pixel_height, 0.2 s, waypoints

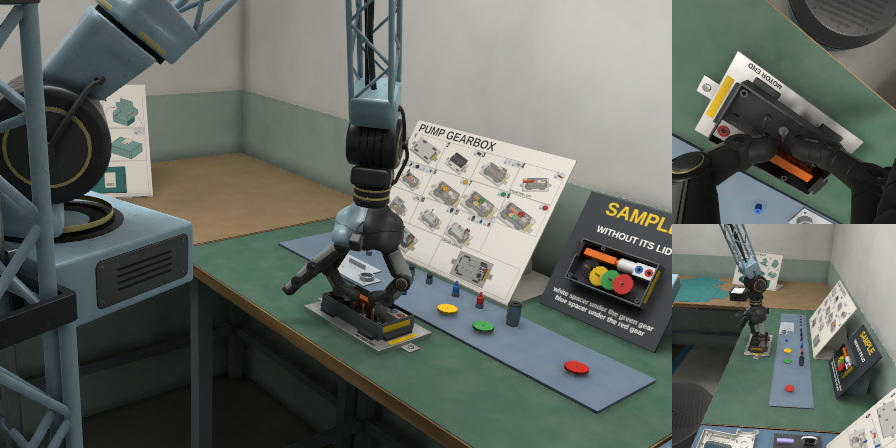R 76 532 1182, 0 100 0, -95 0 32, 14, tips 0 -20 158, 30 124 157, 0 17 160, -30 122 159. Camera 579, 2 32 95, 100 -5 0

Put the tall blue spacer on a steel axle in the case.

R365296052500513500501t500500500i500501499m500500500r500503497
